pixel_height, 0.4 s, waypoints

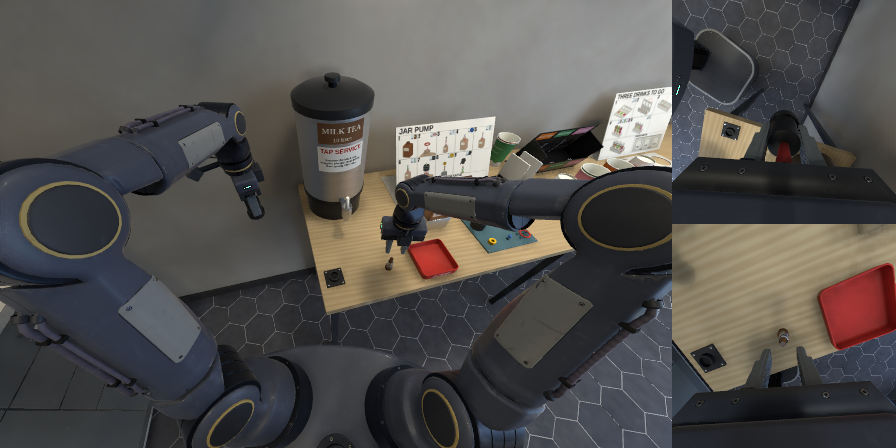R 177 559 372, 0 100 0, 100 0 -6, 34. L -218 424 419, 0 100 0, -49 0 87, 36. Base. Camera 671, 0 77 64, 100 0 0

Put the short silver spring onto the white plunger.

R392253086500500500500 L253205247500500500490 B500500500
